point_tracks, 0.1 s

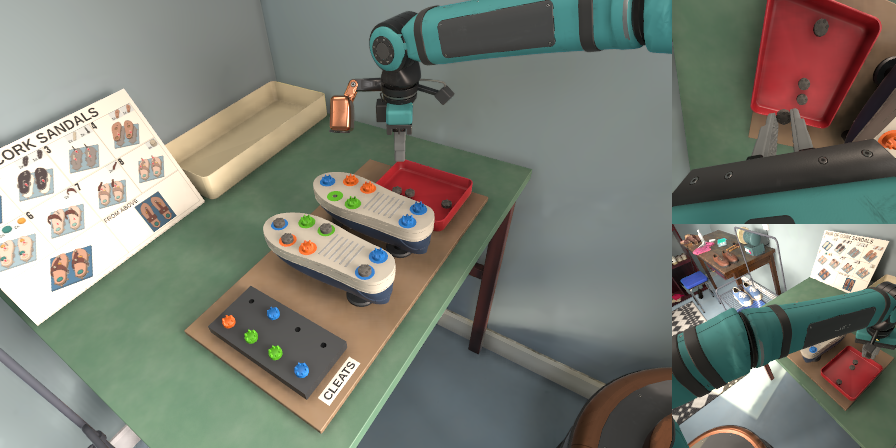R 133 -150 902, 10 74 67, -13 68 -73, 19. Camera 610, -10 -73 -67
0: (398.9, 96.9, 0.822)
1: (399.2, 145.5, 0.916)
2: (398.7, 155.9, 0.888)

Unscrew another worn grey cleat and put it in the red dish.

0: (400.8, 117.5, 0.856)
1: (401.6, 164.7, 0.943)
2: (400.4, 170.1, 0.929)
